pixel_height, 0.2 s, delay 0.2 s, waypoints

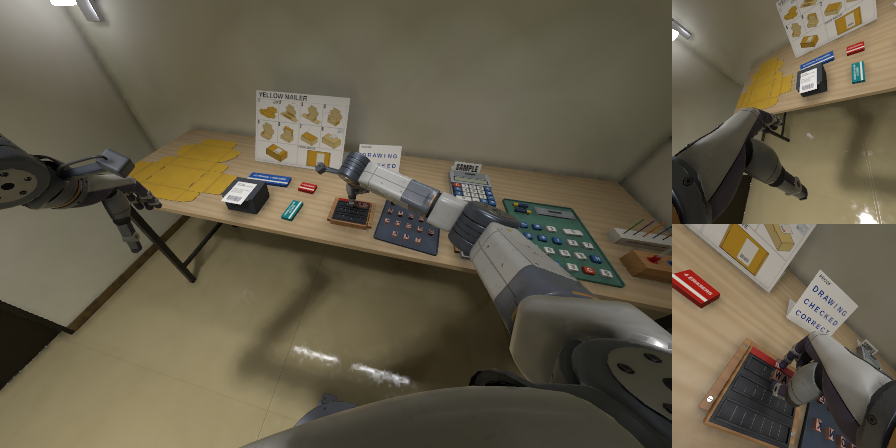R 63 522 614, 0 100 0, 27 0 96, 12, tips 16 27 124, 16 65 125, 6 45 64, -10 43 56, -22 42 51. L -374 317 303, 0 100 0, 26 0 -96, 96, tips 15 12 123, 21 -106 124, 4 -106 125, -13 -107 122, -28 -104 102. Base. Camera 574, 0 73 69, 100 0 0

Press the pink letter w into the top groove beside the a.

R352202057t499500500i499502500m500500506r500498508l500498505 L144222257 B500500500
